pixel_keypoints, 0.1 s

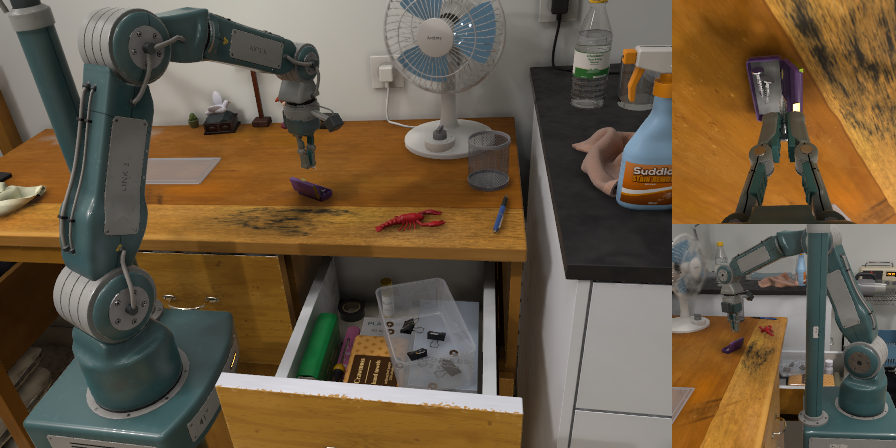R -56 -126 1187, 9 87 48, -68 41 -61, 4. Camera 1514, -11 -85 -51

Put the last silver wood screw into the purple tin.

R463327524474408522468412525
